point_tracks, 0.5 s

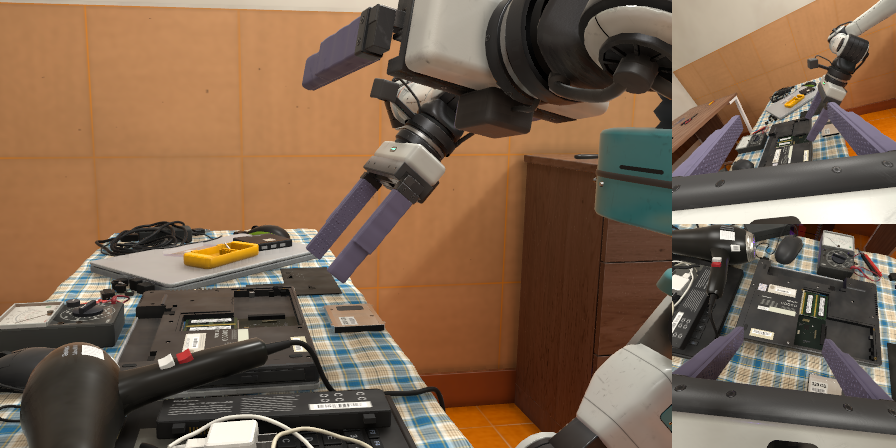R -9 41 777, -64 77 -3, -23 -16 96, 118. L 48 -105 511, -37 -4 93, 91 17 37, 128. Camera 293, 0 -99 -17
0: (390.2, 180.7, 0.781)
1: (341.5, 268.9, 0.711)
2: (316.5, 245.4, 0.844)
10: (482.5, 63.6, 0.400)
11: (471.5, 114.3, 0.539)
12: (309.4, 69.2, 0.484)

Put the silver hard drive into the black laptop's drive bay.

0: (408.1, 196.5, 0.881)
1: (366.2, 277.3, 0.817)
2: (346.3, 254.7, 0.952)
10: (482.5, 63.9, 0.400)
11: (471.4, 114.6, 0.539)
12: (309.5, 69.7, 0.484)
